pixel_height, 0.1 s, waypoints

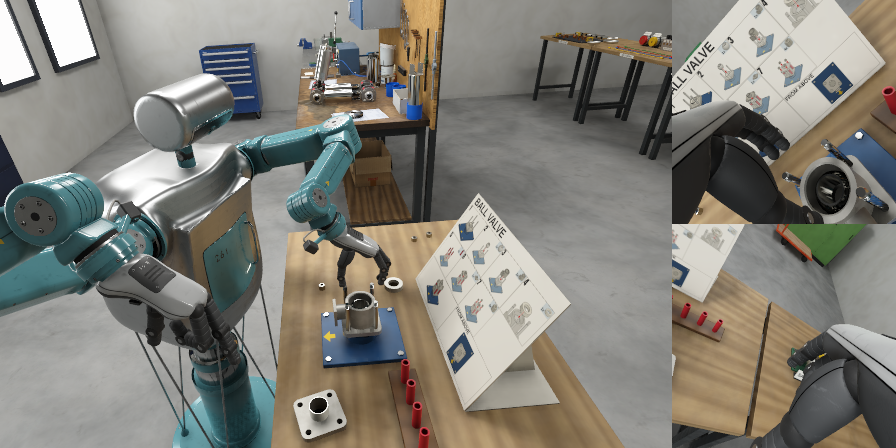R -201 382 363, 0 100 0, 95 0 -30, 72, tips 15 -12 123, 15 105 124, 6 43 74. L 28 572 724, 0 100 0, -100 0 -7, 70, tips 16 -3 125, 21 -88 125, 4 -88 125. Base. Camera 740, -3 51 86, 100 5 0

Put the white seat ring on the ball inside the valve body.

R192345360500500500501t500500500i500500501m500500500 L366272169500500500498t500500500i500501500m500500500 B500501500
